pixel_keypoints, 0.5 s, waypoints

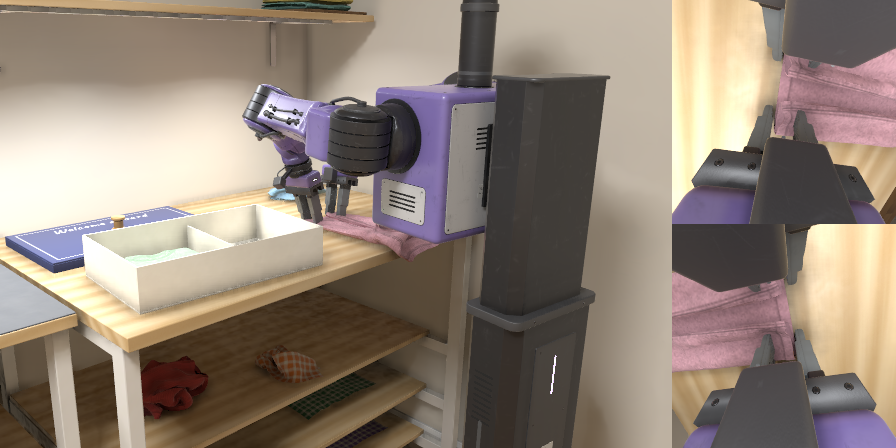R -1 -34 1742, -11 99 3, -71 -10 70, 32. L -63 -18 1682, 22 90 36, 71 10 -69, 32. Base. Camera 455, 1 -96 -27

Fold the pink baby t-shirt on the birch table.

R505414499506481501494480497 L465425499482491500470488497 B500500500
